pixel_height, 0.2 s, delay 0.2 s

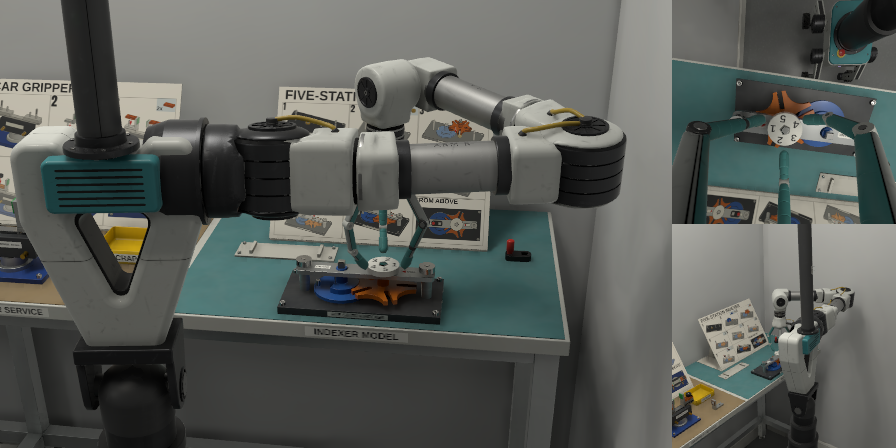R 68 681 1299, 0 100 0, -86 0 51, 62, tips 0 -37 199, 32 19 199, -32 19 199. Base. Camera 766, -1 43 90, 100 2 0

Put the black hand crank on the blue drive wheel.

R420228123500488500485t500508500i494496500m508496500 B500500500
